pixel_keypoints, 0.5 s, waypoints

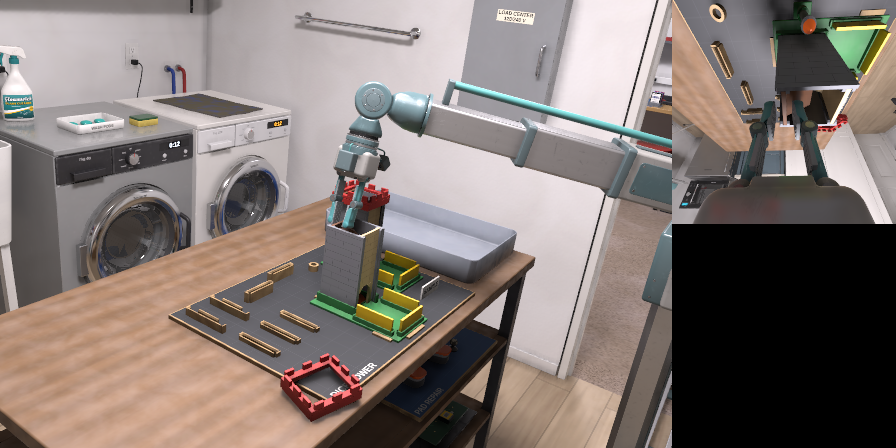R 12 -12 1208, -25 96 14, 81 29 -51, 21. Base. Camera 609, 10 -93 -36

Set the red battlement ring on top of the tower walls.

R531363458497450453527464463 B500500500
